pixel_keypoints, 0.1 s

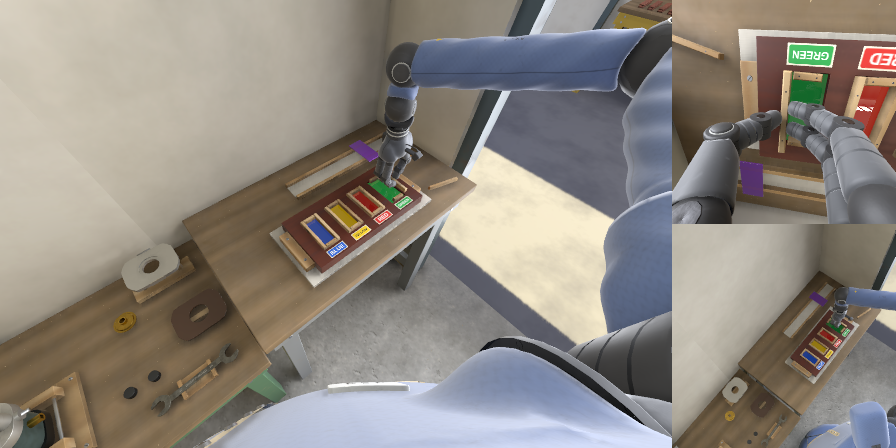R 185 -154 936, 9 53 84, -77 58 -28, 5, tips 0 -14 176, 15 14 177, -15 13 177. Base. Head -13 53. Camera 744, 0 -60 -80

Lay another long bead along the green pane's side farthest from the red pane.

R558387502557426500554430503t500508497i500493498m500493498 B500500500 E500499
